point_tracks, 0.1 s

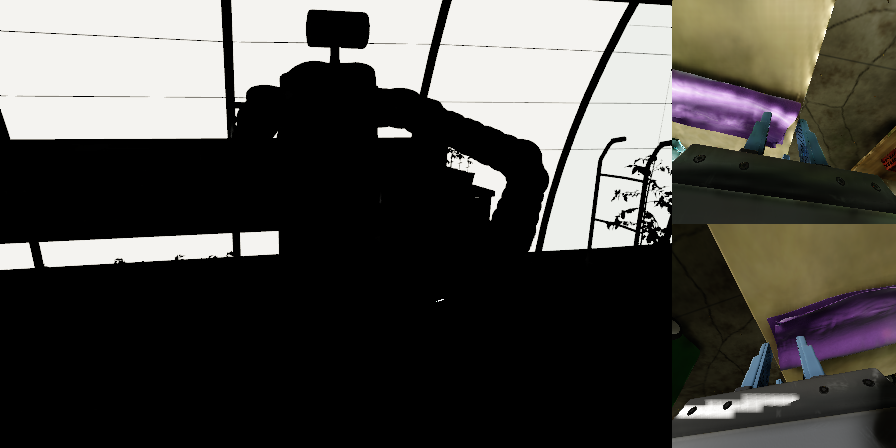R 199 219 935, 19 92 33, -16 -30 94, 35. L 282 217 946, -22 94 26, 15 30 -94, 35. Base. Camera 1282, 1 -97 -23
0: (427.3, 279.7, 0.896)
1: (440.1, 340.6, 0.909)
2: (430.2, 326.0, 0.961)
10: (494.0, 276.5, 0.914)
11: (481.5, 338.1, 0.920)
12: (469.5, 323.9, 0.972)
base: (0.000, 0.000, 0.000)

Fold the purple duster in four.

0: (427.4, 285.2, 0.898)
1: (439.9, 345.9, 0.911)
2: (430.0, 331.1, 0.963)
10: (494.0, 282.9, 0.914)
11: (481.4, 344.5, 0.919)
12: (469.5, 330.0, 0.971)
